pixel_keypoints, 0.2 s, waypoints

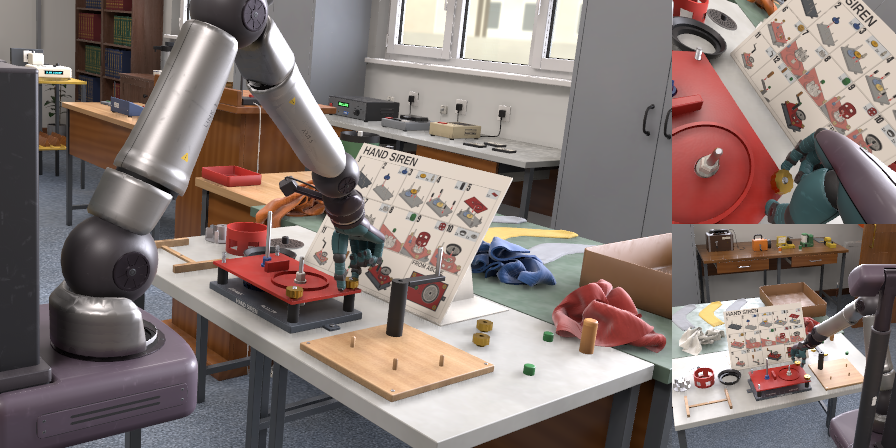R 22 99 1449, -7 97 22, 45 -17 88, 23, tips 15 21 125, 14 74 125, 6 44 74, -10 40 66, -22 39 60. Base. Camera 489, 8 -97 -23

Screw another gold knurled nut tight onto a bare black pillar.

R516484499507586496514576501t500500500i500499500m500499500r500500499l500500500
